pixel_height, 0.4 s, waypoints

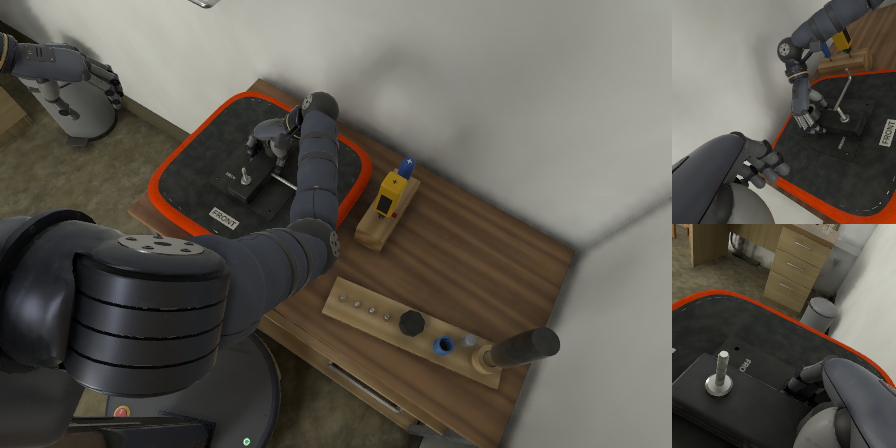R -115 814 538, -14 96 -24, -85 1 52, 49, tips 15 14 125, 21 78 126, 4 79 125, -12 78 121, -28 77 109. L -402 603 506, 9 99 4, -92 10 -37, 61, tips 15 -9 125, 21 -85 126, 4 -85 125, -12 -86 122, -27 -88 109. Base. Camera 902, 5 90 43, 100 -6 0

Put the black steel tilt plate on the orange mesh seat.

R265162090499499500485t505554476i499470491m501483495r501493499l500495500 L092106300500500500500t500500500i500499500m500500500r500500500l500500500 B500500500
